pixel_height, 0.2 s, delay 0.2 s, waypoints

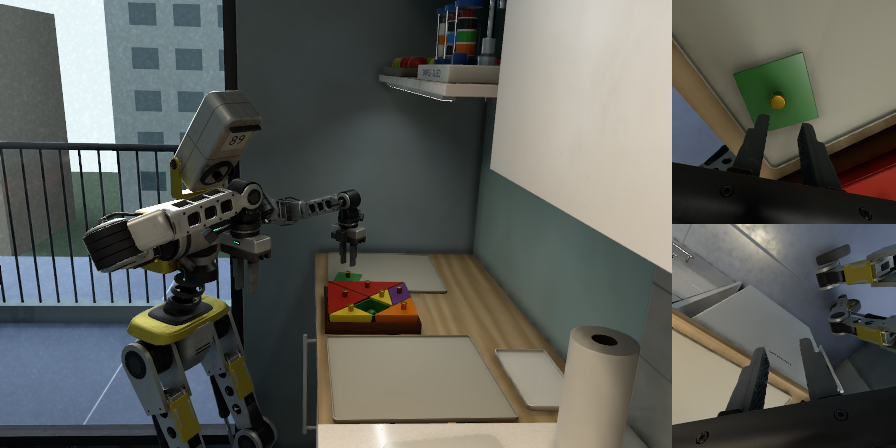R -189 475 1153, -1 100 0, -79 -1 61, 31. L 54 619 1734, 2 100 1, 74 0 -67, 29. Base. Camera 697, 1 27 96, 100 -2 0

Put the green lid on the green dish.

R245285222 L347262065499500502500 B500500500
